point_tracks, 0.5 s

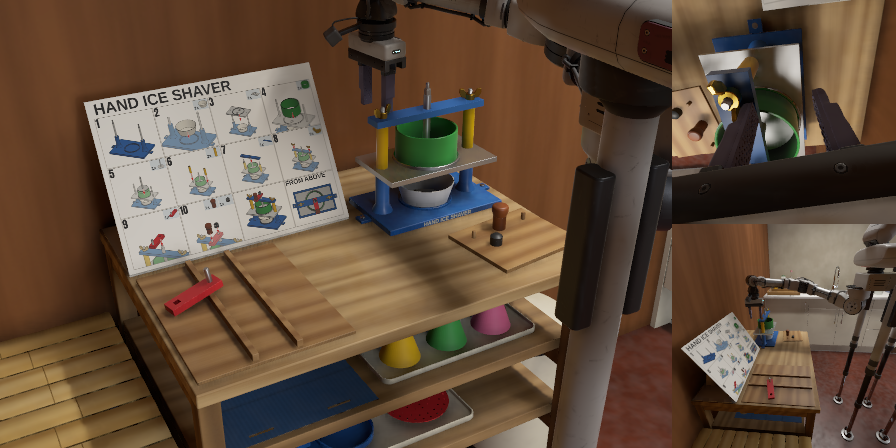R 74 -224 1532, 2 88 47, -57 -37 73, 51. Camera 740, -2 -88 -47
0: (375.5, 36.1, 1.475)
1: (387.6, 106.1, 1.506)
2: (363.9, 95.7, 1.558)

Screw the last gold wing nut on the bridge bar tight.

0: (361.2, 42.5, 1.440)
1: (374.1, 114.1, 1.470)
2: (350.2, 103.0, 1.523)
